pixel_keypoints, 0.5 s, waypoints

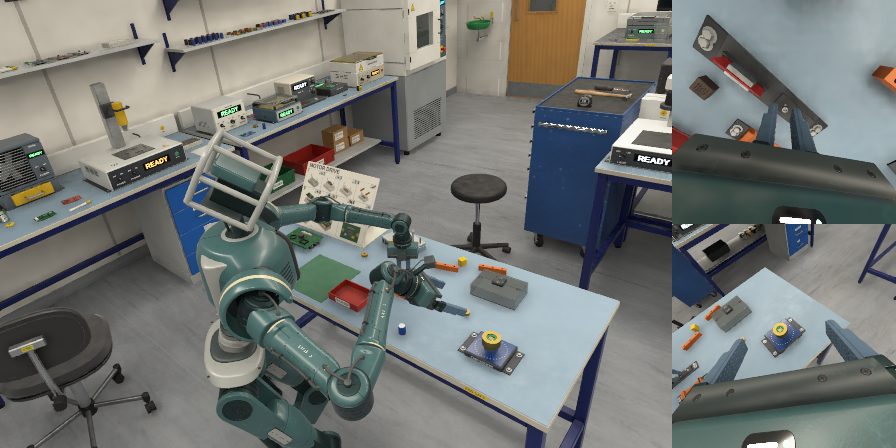R 297 191 1236, 85 31 42, 25 45 -85, 110. L 256 178 1793, 11 86 50, 97 1 -24, 19. Base. Camera 1883, -12 -86 -50

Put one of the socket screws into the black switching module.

R576591500601587500624632501 L565531501571571502563570501 B500500500
